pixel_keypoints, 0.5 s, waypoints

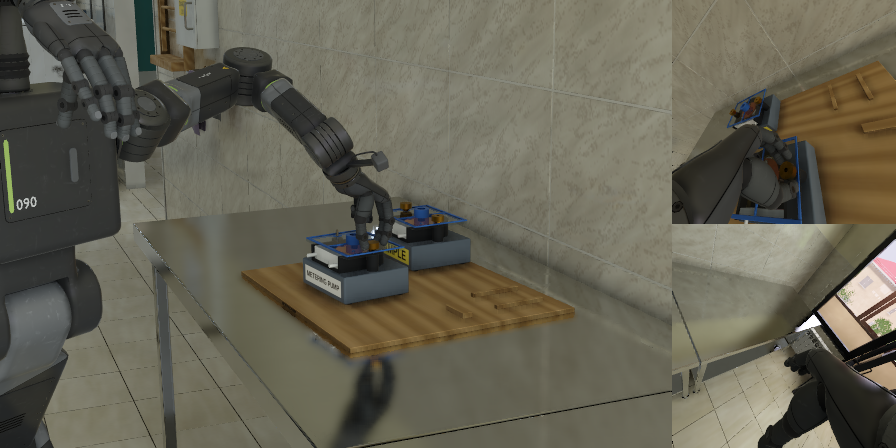R -269 -114 1198, 2 97 24, 77 14 -63, 96, tips 15 -12 123, 21 106 124, 4 106 125, -13 107 122, -28 104 102. L 68 30 1971, 2 97 23, -63 19 -75, 30, tips 15 -24 125, 24 -69 125, 7 -69 125, -10 -40 66, -22 -39 60. Camera 616, -2 -97 -23

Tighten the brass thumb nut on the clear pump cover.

R253186500230342500294354500 L534429500526528499543519502t500500500i500499500m500501501r500500500l500500500
